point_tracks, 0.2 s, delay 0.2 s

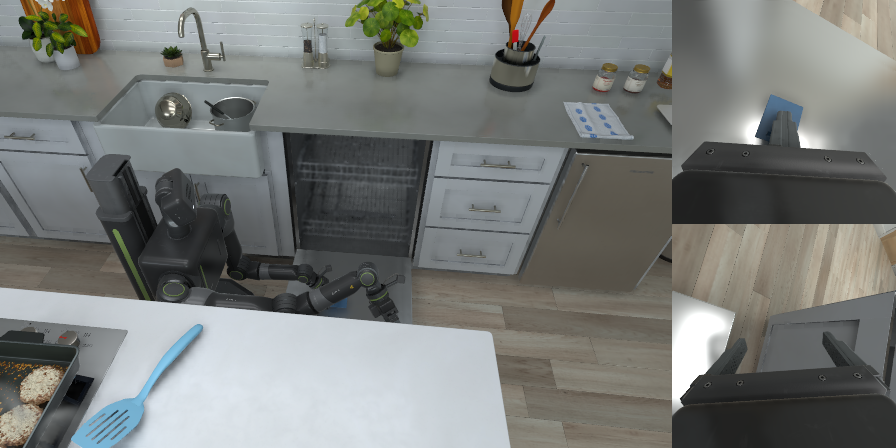R 194 338 1435, 46 87 19, 21 11 -97, 110. L 8 337 2027, 69 59 41, 11 47 -87, 0. Camera 1853, -1 -73 -69
0: (379.2, 297.5, 1.412)
1: (389.0, 322.3, 1.498)
2: (403.0, 336.0, 1.372)
10: (318.0, 283.4, 1.978)
11: (337.1, 299.1, 2.019)
12: (336.6, 296.3, 2.036)

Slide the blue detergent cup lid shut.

0: (379.2, 297.5, 1.412)
1: (389.0, 322.4, 1.498)
2: (403.0, 336.0, 1.372)
10: (304.9, 282.4, 1.984)
11: (324.2, 298.0, 2.024)
12: (323.8, 295.3, 2.041)
